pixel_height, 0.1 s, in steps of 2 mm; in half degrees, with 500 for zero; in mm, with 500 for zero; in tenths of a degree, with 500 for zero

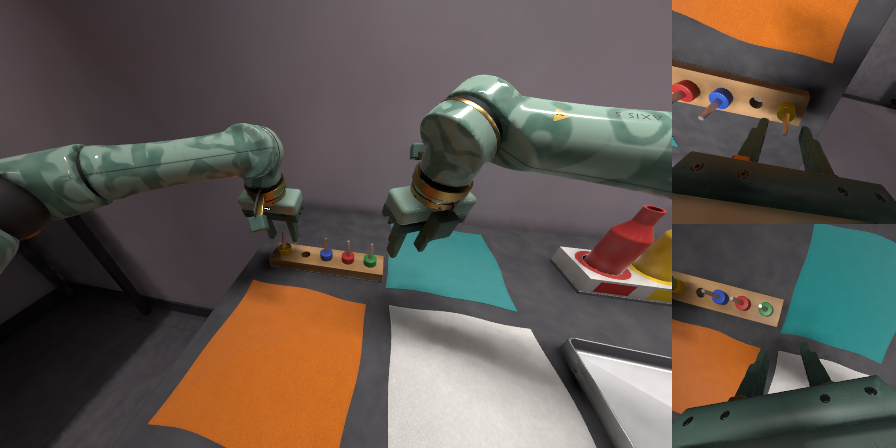R 122 251 298, -6 97 25, 96 -1 28, 43. L -119 305 405, 5 97 26, -98 -1 20, 44. Base. Camera 1234, 0 57 82, 100 0 0

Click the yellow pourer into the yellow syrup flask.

L284240455500500500500 B500500500
